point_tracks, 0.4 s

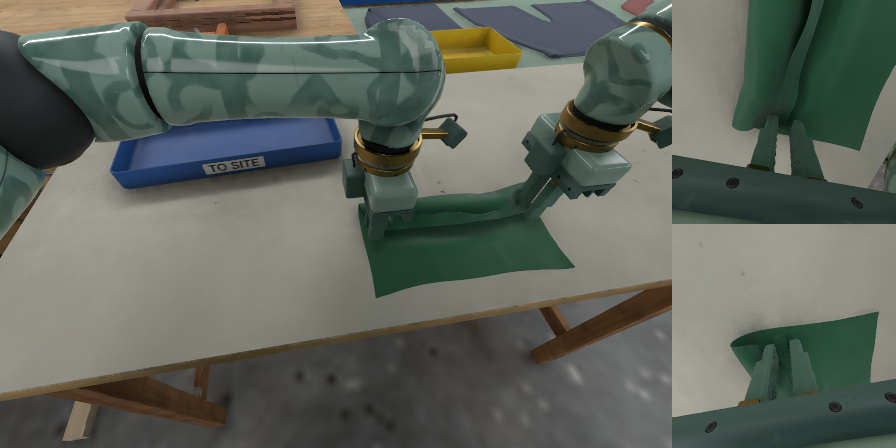R 294 -30 444, 0 61 79, 15 78 -61, 15. L 55 2 420, 1 62 79, 14 78 -61, 15. Base. Head -5 52. Camera 354, 0 -62 -79
0: (581.8, 136.3, 0.349)
1: (523.2, 195.0, 0.455)
2: (535.7, 212.0, 0.434)
10: (383.5, 157.8, 0.325)
11: (375.9, 233.9, 0.409)
12: (370.6, 215.0, 0.430)
base: (0.000, 0.000, 0.000)
head: (-0.086, 0.907)

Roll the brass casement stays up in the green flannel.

0: (599.4, 130.3, 0.328)
1: (533.7, 193.5, 0.433)
2: (547.4, 211.3, 0.412)
10: (389.2, 152.3, 0.305)
11: (379.7, 233.8, 0.388)
12: (374.1, 213.9, 0.410)
